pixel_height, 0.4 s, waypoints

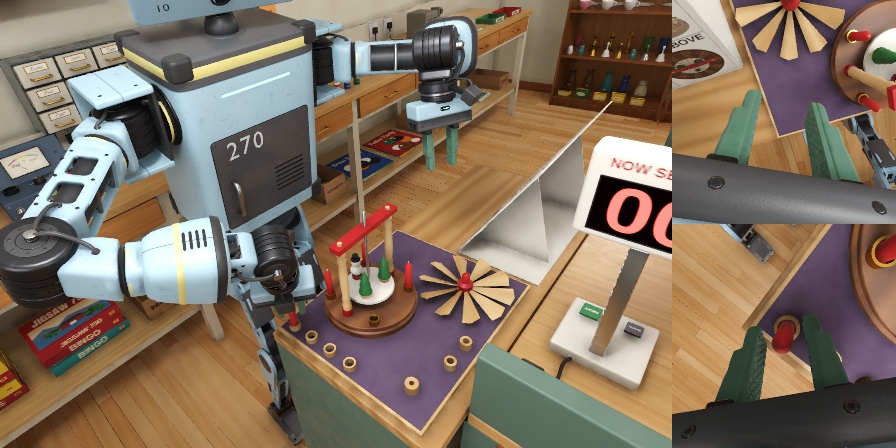R -151 599 563, -4 95 31, 99 0 13, 31. L 169 392 733, 6 98 -17, -96 0 -30, 36. Base. Camera 665, -6 58 81, 99 10 0

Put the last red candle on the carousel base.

R290308066499500500469 L440160273 B500500500
